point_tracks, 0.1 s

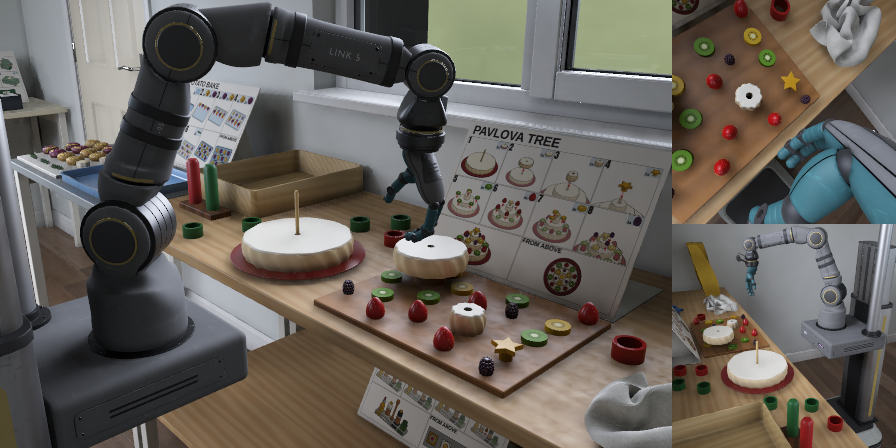R 98 -14 978, -46 55 70, 52 80 -29, 53, tips 13 7 105, 18 72 105, 3 72 105. Base. Camera 515, -1 -95 -32
0: (448.5, 163.4, 0.894)
1: (388.0, 194.3, 0.989)
2: (415.3, 233.6, 0.967)
3: (0.013, 0.007, 0.105)
4: (0.018, 0.072, 0.105)
5: (0.003, 0.072, 0.105)
base: (0.000, 0.000, 0.000)

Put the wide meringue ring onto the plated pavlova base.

0: (446.0, 176.9, 0.902)
1: (393.3, 196.5, 1.008)
2: (413.7, 238.7, 0.987)
